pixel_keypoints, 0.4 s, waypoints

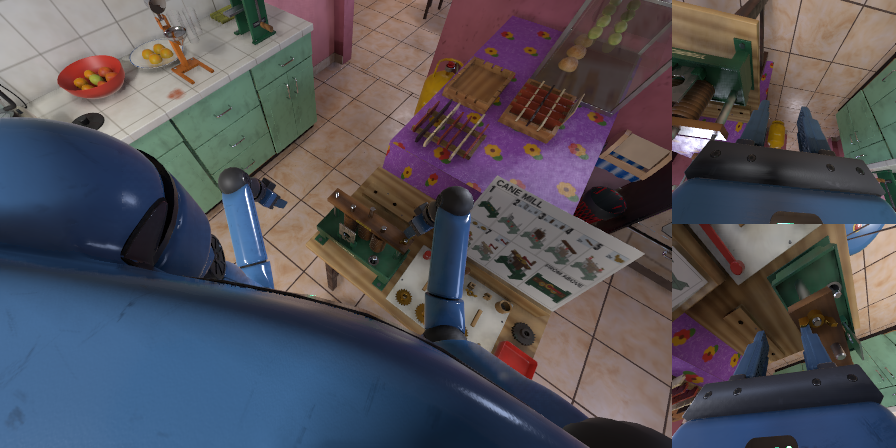R 251 17 781, -10 30 95, -86 45 -24, 46. L -200 -82 846, 27 12 95, -77 -56 29, 41. Base. Camera 1731, 0 -45 -89

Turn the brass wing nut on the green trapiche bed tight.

R602507475590516477575529480 L421451500 B500500500
